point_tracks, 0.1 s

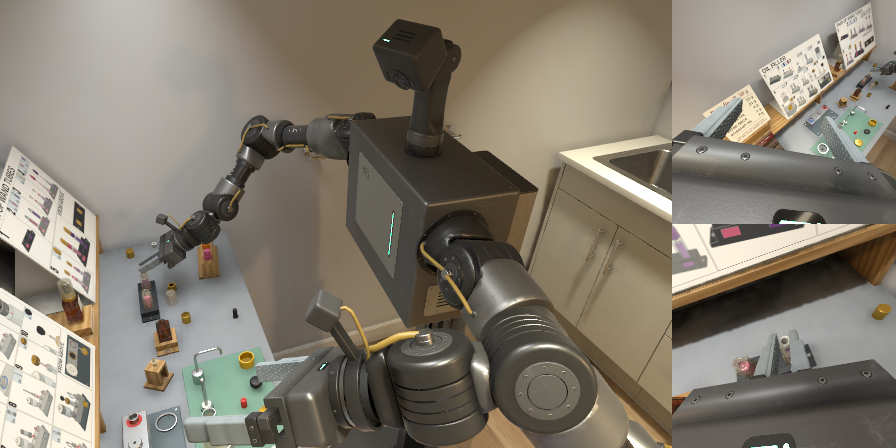R -547 120 1381, -84 53 10, -25 -54 80, 15. L -100 176 492, -89 20 41, 38 -15 91, 110. Base. Camera 978, 3 -84 -55
0: (177.0, 242.9, 1.369)
1: (142.6, 269.0, 1.367)
2: (143.5, 261.5, 1.396)
10: (342.0, 389.4, 0.442)
11: (268.6, 369.0, 0.551)
12: (194.5, 431.5, 0.432)
base: (0.000, 0.000, 0.000)

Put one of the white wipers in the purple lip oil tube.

0: (177.6, 244.5, 1.373)
1: (143.5, 269.0, 1.377)
2: (144.0, 264.6, 1.393)
10: (341.9, 389.5, 0.442)
11: (268.6, 369.1, 0.551)
12: (194.4, 431.5, 0.432)
